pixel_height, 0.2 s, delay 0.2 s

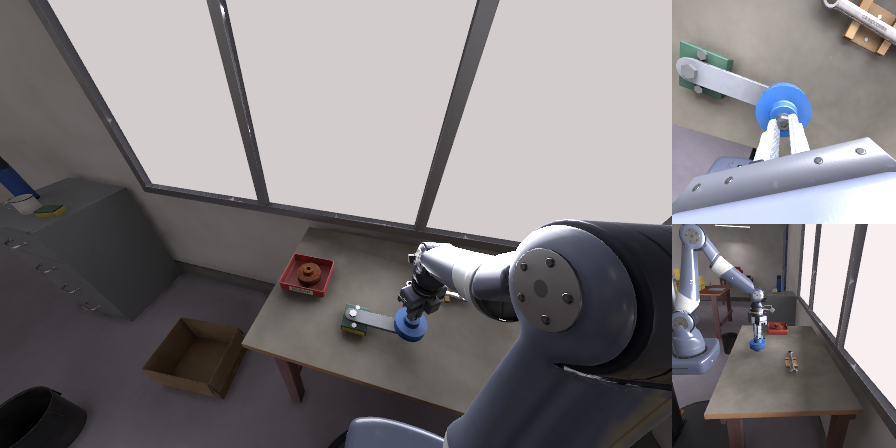R 219 586 332, 1 100 -1, 92 0 39, 16. Base. Camera 706, 0 62 78, 100 0 0

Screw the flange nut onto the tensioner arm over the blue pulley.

R413313120500500500510 B500500500
